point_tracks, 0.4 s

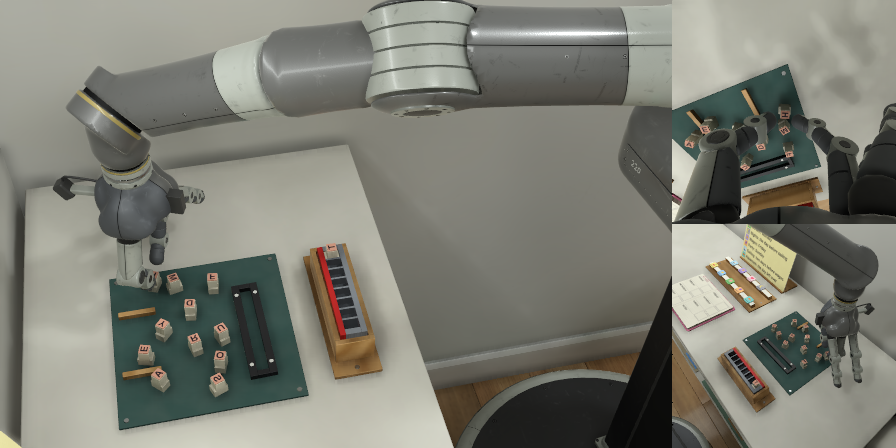R -254 55 1261, 1 67 74, 19 -73 66, 20, tips 0 -23 175, 30 125 157, 0 21 178, -30 125 156. Camera 1001, 1 -70 -72
0: (135.1, 203.2, 1.172)
1: (145.0, 274.4, 1.248)
2: (154.4, 252.2, 1.274)
3: (0.000, -0.023, 0.175)
4: (0.030, 0.125, 0.157)
5: (0.000, 0.021, 0.178)
6: (-0.030, 0.125, 0.156)

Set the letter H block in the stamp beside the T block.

0: (137.1, 210.6, 1.187)
1: (145.9, 280.5, 1.263)
2: (155.4, 258.5, 1.289)
3: (0.000, -0.022, 0.175)
4: (0.030, 0.125, 0.156)
